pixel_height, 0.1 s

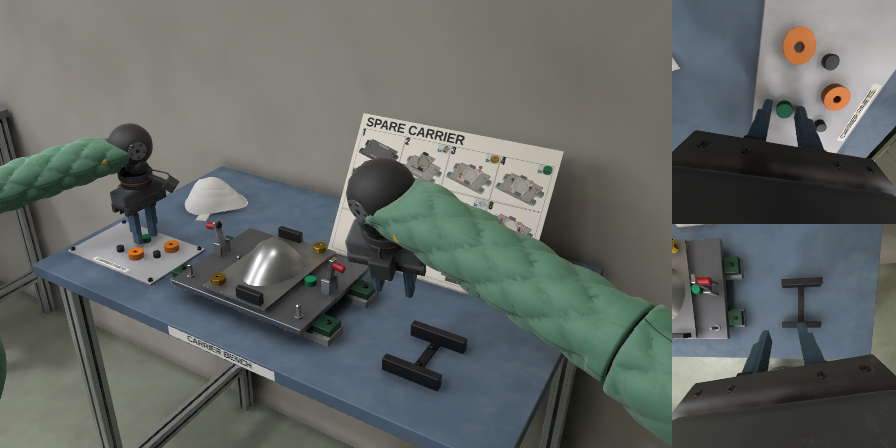R 83 551 822, 14 92 37, 94 0 -35, 37. L -423 703 1253, 0 100 0, -53 0 -85, 32. Base. Camera 726, 0 48 88, 100 1 0

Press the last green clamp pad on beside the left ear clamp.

R394284175 L144233024500500500483 B500500500
